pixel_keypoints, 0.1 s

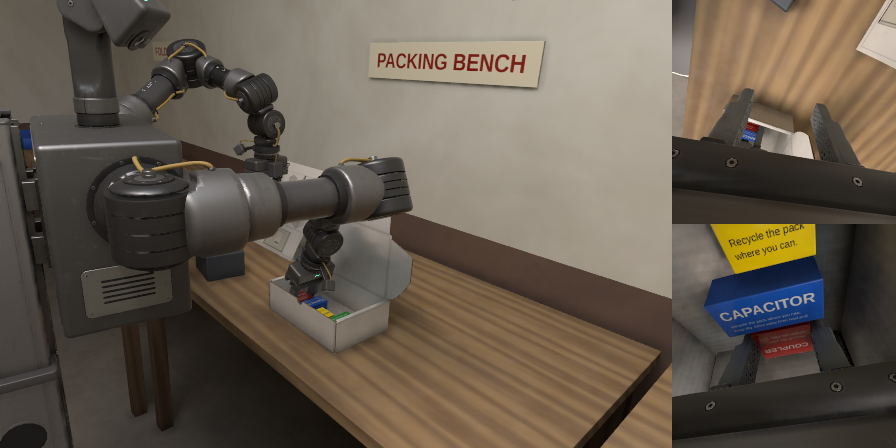R -89 190 1191, -29 78 56, -75 18 -64, 47. L -184 -57 1262, -4 95 32, 63 -22 74, 59. Base. Camera 583, 4 -95 -32

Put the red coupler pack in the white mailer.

R476559500477605504451619495 L430400500436465488425469512 B500500500
